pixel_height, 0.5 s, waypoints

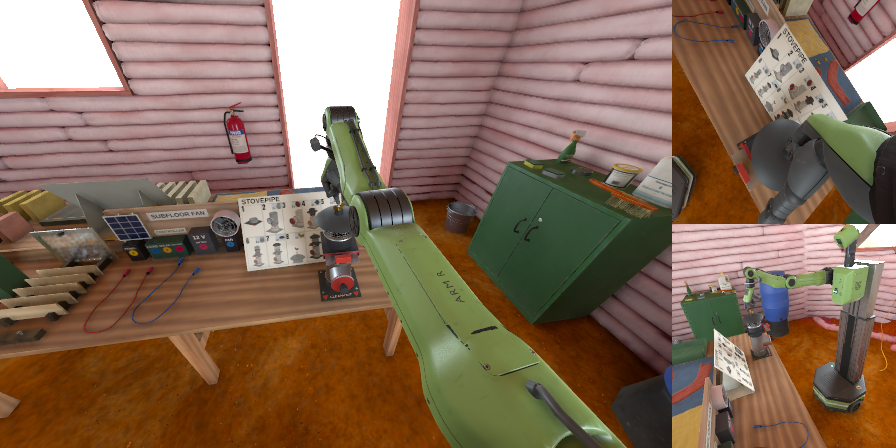R 9 337 566, 31 87 -39, -46 49 74, 38, tips 15 -13 123, 20 42 63, 5 40 64, -12 103 122. Base. Head -18 36. Camera 732, 0 59 81, 100 0 0

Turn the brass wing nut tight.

R328199399496622516499t500500500i500500500m500500500r499498500 B500500500
